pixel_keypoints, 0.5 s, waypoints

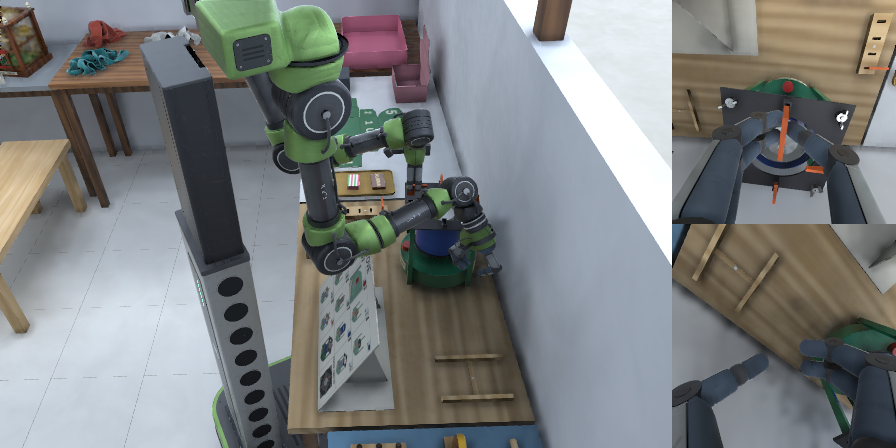R 352 122 1524, 3 76 65, -73 -42 53, 30, tips 0 -24 129, 12 23 131, -12 23 131. L 219 -110 1681, 4 79 61, 5 -62 79, 1, tips 0 9 145, 12 -8 147, -12 -9 147. Base. Camera 1327, -4 -76 -65

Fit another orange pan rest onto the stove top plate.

R640517500644577499626561501t500500500i500501500m500500500 L579394502577447500578450504t500490496i500511495m500508497 B500500500
